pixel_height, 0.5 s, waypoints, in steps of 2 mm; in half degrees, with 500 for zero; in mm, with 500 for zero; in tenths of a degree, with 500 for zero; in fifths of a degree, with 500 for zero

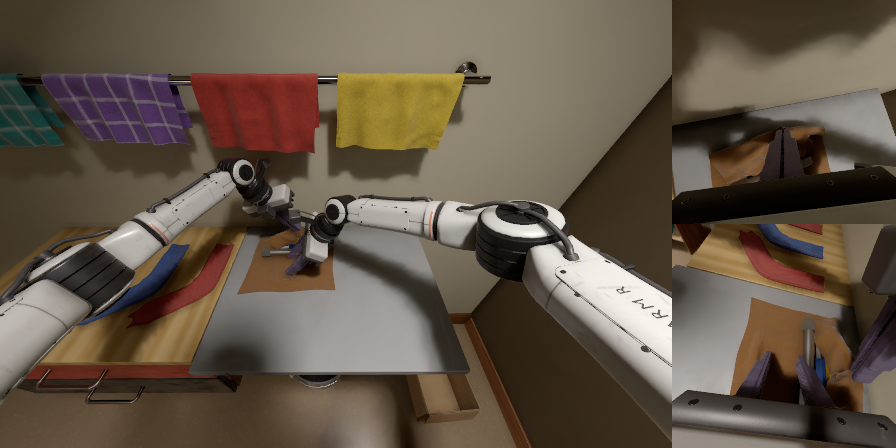R -128 519 408, -55 83 9, -1 -11 99, 46. L -126 477 520, 37 89 28, 93 -36 -10, 2. Base. Head 0 42. Camera 1299, 0 67 74, 100 0 0

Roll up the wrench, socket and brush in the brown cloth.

R291262388500500499501 L295225411500500500498 B500500500
